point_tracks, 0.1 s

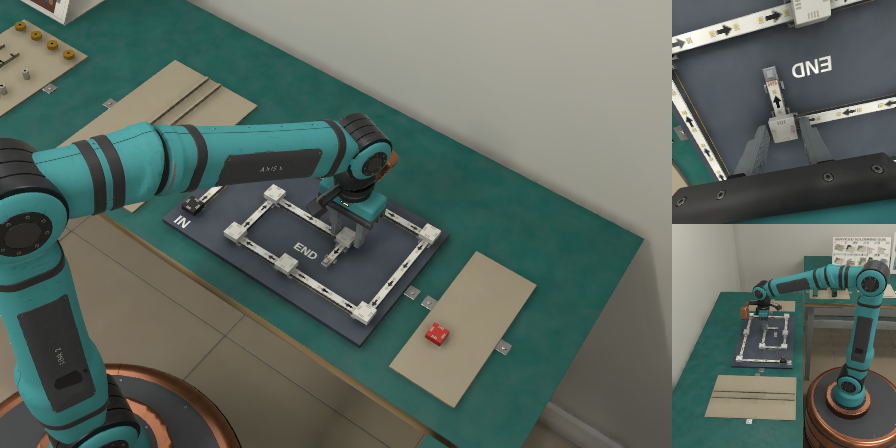R 21 17 1463, -7 63 78, -82 -48 32, 39. Camera 1179, 7 -63 -78
0: (352.4, 188.5, 1.370)
1: (360.4, 240.6, 1.454)
2: (333.3, 224.6, 1.472)

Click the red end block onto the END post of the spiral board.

0: (355.2, 182.8, 1.352)
1: (363.1, 235.9, 1.436)
2: (335.6, 219.7, 1.455)
